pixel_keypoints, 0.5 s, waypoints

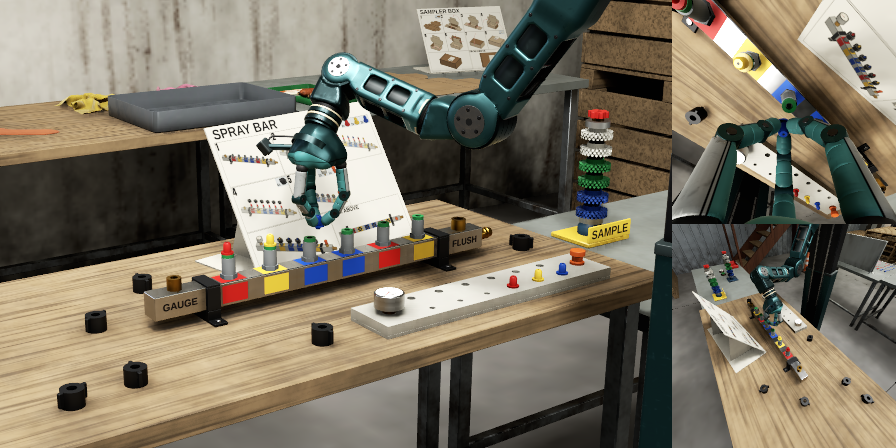R -30 -12 1826, 1 96 28, 64 -22 73, 8, tips 0 -13 152, 11 6 152, -10 6 152. Base. Camera 647, 0 -96 -28

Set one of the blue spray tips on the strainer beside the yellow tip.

R472381505469486507477481504t500507496i491494495m510494495 B500500500
